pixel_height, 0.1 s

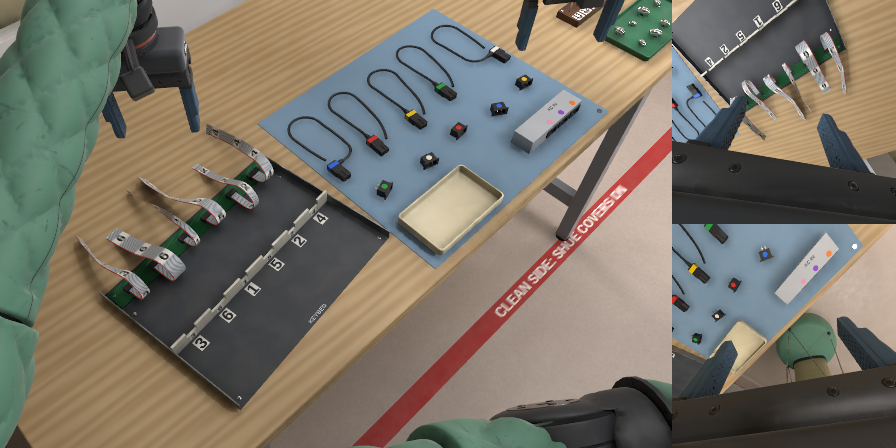R 329 580 744, 0 100 0, 99 0 16, 110. L -219 538 529, 0 100 0, -99 0 -10, 78. Camera 815, 0 82 58, 100 0 0

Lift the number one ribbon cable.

R562034236500500500500 L152124266500520500462
